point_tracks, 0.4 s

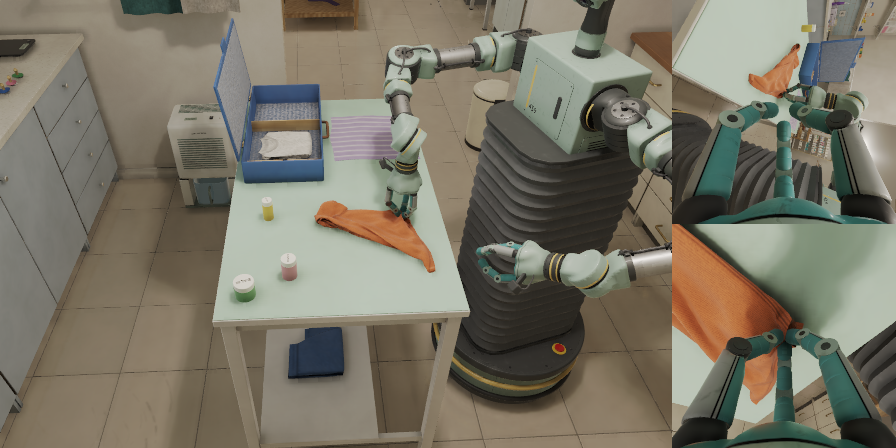R 185 -35 1518, 1 75 66, 99 -9 9, 2, tips 0 -9 148, 8 5 148, -7 5 148. L 343 72 1236, -71 -12 70, -57 -48 -66, 16, tips 0 16 147, 14 -8 147, -13 -8 146. Base. Camera 1855, -1 -75 -66
0: (404.0, 176.2, 1.439)
1: (396.9, 211.0, 1.517)
2: (404.5, 210.3, 1.519)
3: (0.000, -0.009, 0.148)
4: (0.008, 0.005, 0.148)
5: (-0.007, 0.005, 0.148)
10: (534.9, 263.0, 1.152)
11: (481.4, 250.8, 1.224)
12: (487.4, 257.6, 1.247)
13: (0.000, 0.016, 0.147)
14: (0.014, -0.008, 0.147)
15: (-0.013, -0.008, 0.146)
base: (0.000, 0.000, 0.000)

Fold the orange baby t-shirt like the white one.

0: (407.0, 166.9, 1.415)
1: (391.2, 204.7, 1.485)
2: (414.2, 203.2, 1.492)
3: (0.000, 0.024, 0.123)
4: (-0.031, -0.018, 0.110)
5: (0.029, -0.017, 0.110)
10: (535.0, 263.0, 1.152)
11: (481.4, 250.8, 1.224)
12: (487.4, 257.6, 1.247)
15: (-0.014, -0.008, 0.146)
